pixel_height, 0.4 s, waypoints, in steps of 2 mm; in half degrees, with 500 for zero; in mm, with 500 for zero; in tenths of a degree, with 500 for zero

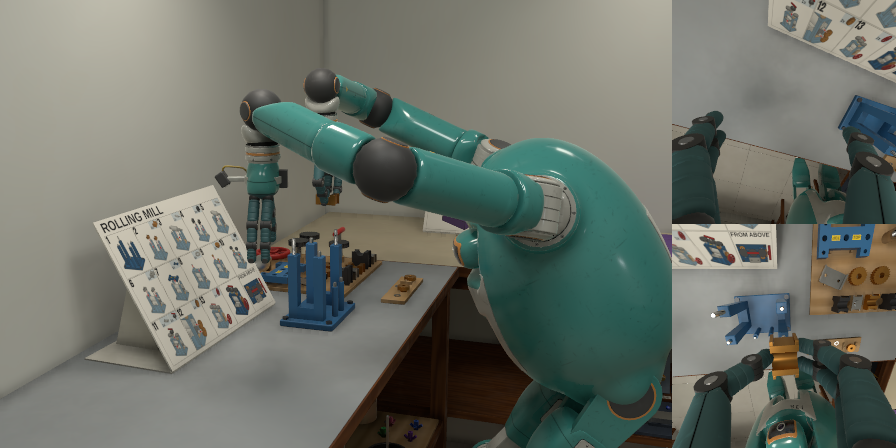R -21 314 1688, 4 100 4, 33 -5 94, 22, tips 0 -19 144, 12 20 146, -12 20 146. L -127 340 1375, 0 100 0, 7 0 100, 126, tips 0 75 145, 12 -74 147, -12 -74 147. Base. Camera 1369, 0 22 98, 100 1 0

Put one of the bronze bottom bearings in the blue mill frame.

R322233486501500499485t500523489i500481492m500481493 L264243515 B500500500
